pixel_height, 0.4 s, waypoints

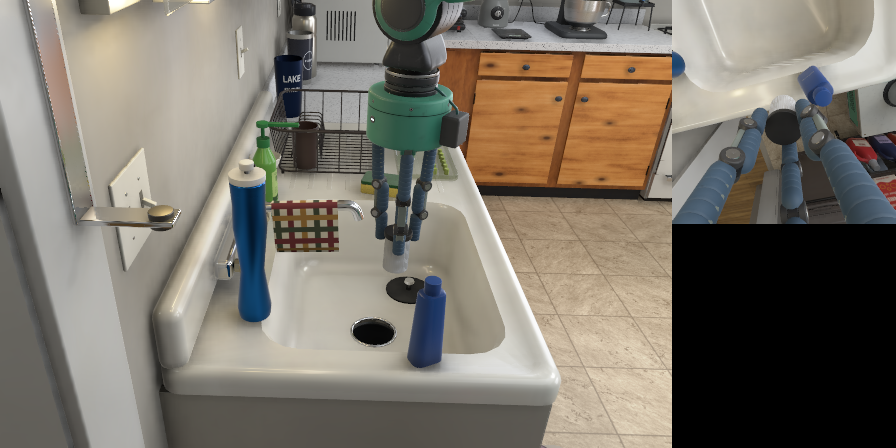R 92 390 682, 0 100 0, 89 0 45, 36. Camera 603, 1 48 88, 100 -2 0

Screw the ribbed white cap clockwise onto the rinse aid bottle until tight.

R435239210500500499490
